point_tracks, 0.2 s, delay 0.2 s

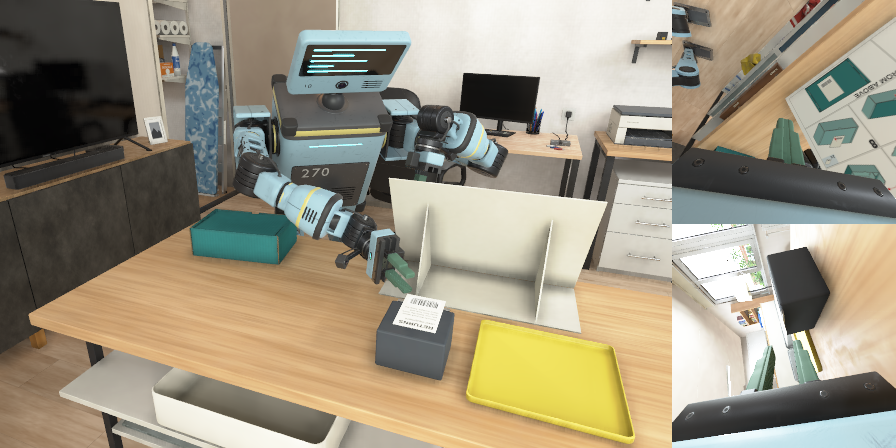R 144 116 963, 42 46 -78, -8 88 47, 26. L 207 -68 1230, -23 97 13, 29 19 -94, 0. Base. Camera 1350, 1 -93 -37
0: (376.3, 250.1, 1.057)
1: (406.9, 270.2, 0.952)
2: (403.6, 288.7, 0.974)
10: (425.7, 151.8, 1.215)
11: (416.0, 197.6, 1.221)
12: (412.5, 196.5, 1.240)
base: (0.000, 0.000, 0.000)

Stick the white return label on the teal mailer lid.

0: (383.5, 258.4, 1.032)
1: (415.7, 280.4, 0.928)
2: (412.2, 298.5, 0.949)
10: (425.7, 151.7, 1.215)
11: (416.0, 197.5, 1.221)
12: (412.5, 196.5, 1.240)
